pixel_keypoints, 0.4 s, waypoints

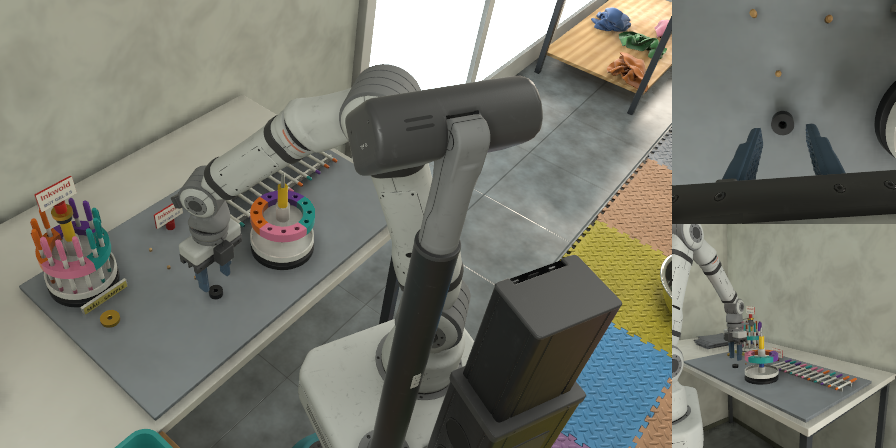R -235 102 1254, -6 70 71, 64 -52 57, 44. Base. Camera 1033, 6 -71 -70

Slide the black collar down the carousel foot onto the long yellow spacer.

R376535521368610520392582519 B500500500
